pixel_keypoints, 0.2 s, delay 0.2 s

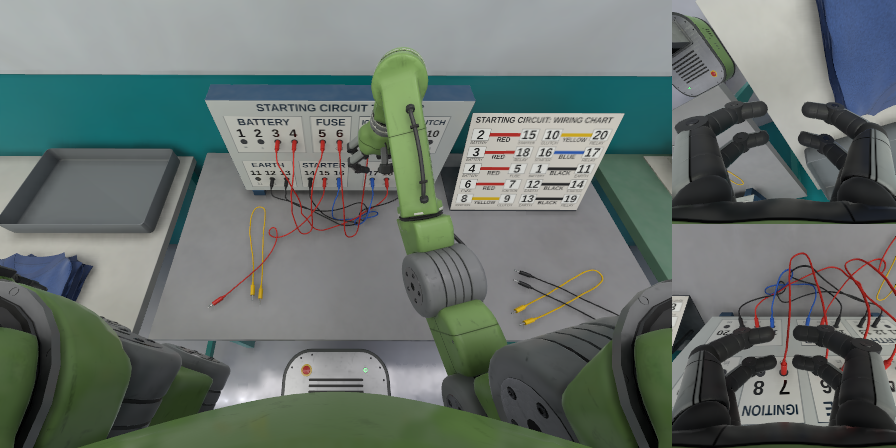R 87 -140 654, -3 30 95, -100 2 -4, 18, tips 18 -17 131, 18 17 131, -18 17 131, -18 -16 131. L -642 175 609, 4 44 90, -89 -39 23, 33, tips 19 25 131, 18 -24 131, -18 -24 131, -18 24 131. Base. Head 0 60. Camera 1592, 0 -50 -87

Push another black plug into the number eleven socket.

R593395459584429472563434469t500492500i500508500m500508500r500492500 L149598499205609498218623501i500500500m500500500r500500500 B500500500
